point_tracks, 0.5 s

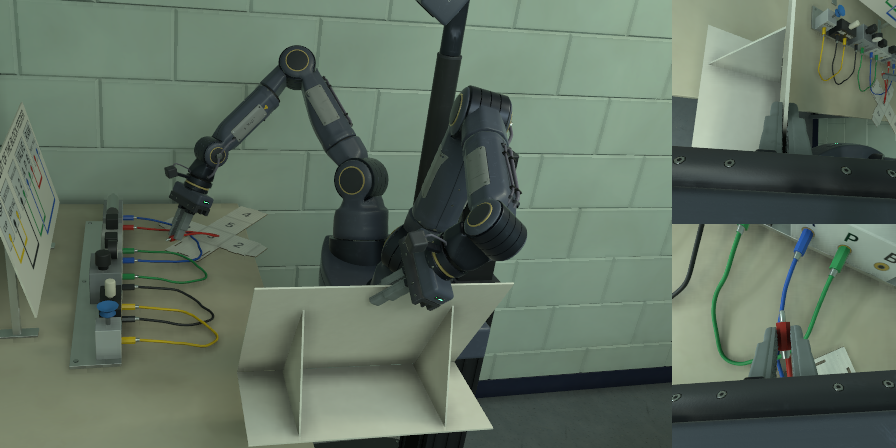R -401 24 1859, -41 91 8, -70 -36 62, 13. L 67 112 1167, -72 46 52, -13 -83 55, 3. Base. Camera 1788, 10 -90 -42
0: (194.1, 188.9, 1.850)
1: (179.1, 235.0, 1.849)
2: (171.7, 230.1, 1.869)
10: (437.3, 261.1, 1.105)
11: (376.1, 287.9, 1.174)
12: (378.5, 300.7, 1.161)
base: (0.000, 0.000, 0.000)

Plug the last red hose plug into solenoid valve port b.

0: (171.3, 197.7, 1.888)
1: (149.8, 237.4, 1.910)
2: (149.5, 233.9, 1.928)
10: (437.3, 261.0, 1.104)
11: (376.2, 288.3, 1.172)
12: (378.3, 299.6, 1.161)
